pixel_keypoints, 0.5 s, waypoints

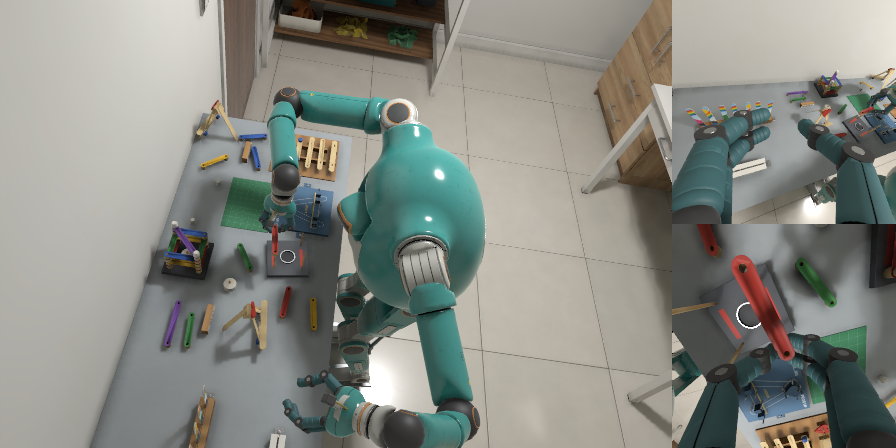R -176 11 1566, -21 55 81, -94 -35 0, 3, tips 0 -11 144, 12 9 146, -12 9 146. L -73 334 1047, -80 -8 59, 41 -80 44, 30, tips 0 24 146, 12 -23 147, -12 -23 147. Base. Camera 1421, 14 -57 -81

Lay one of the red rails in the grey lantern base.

R444472507441508507436506507t500523487i500480490m500481491 L512780500466737499457769501t500500500i500501500m500501500 B500500500
